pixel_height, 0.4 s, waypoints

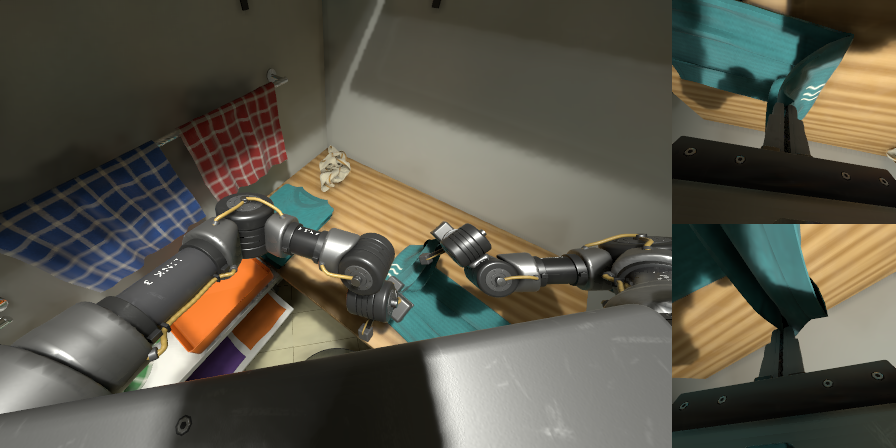R 336 586 357, 28 79 54, -66 -25 71, 2. L 154 586 190, 43 85 30, -68 9 73, 3. Base. Head -9 54. Camera 776, 0 81 58, 100 0 0

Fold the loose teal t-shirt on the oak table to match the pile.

R445239190500500500498 L394294189500500500502 B500500500 E500500
